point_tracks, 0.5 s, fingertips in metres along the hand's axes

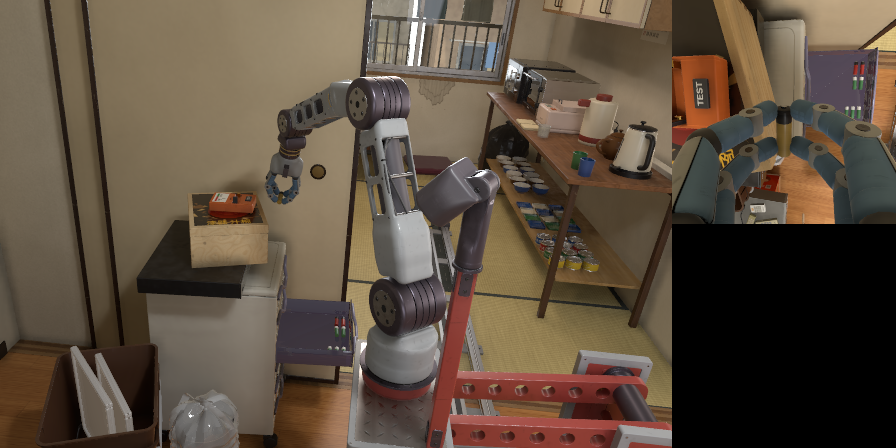R -164 -86 1626, -22 75 63, 98 19 12, 9, tips 18 -12 146, 18 13 146, -18 12 146, -18 -13 146. Base. Camera 1469, 7 -91 -41
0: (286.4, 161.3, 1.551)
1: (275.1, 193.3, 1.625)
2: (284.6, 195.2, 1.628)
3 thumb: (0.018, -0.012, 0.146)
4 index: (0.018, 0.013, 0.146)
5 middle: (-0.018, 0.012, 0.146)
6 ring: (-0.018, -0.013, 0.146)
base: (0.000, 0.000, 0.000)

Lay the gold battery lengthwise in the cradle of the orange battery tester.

0: (253.6, 146.7, 1.540)
1: (243.9, 180.5, 1.610)
2: (250.6, 182.0, 1.613)
3 thumb: (0.018, -0.005, 0.143)
4 index: (0.018, 0.003, 0.142)
5 middle: (-0.018, 0.001, 0.142)
6 ring: (-0.018, -0.003, 0.142)
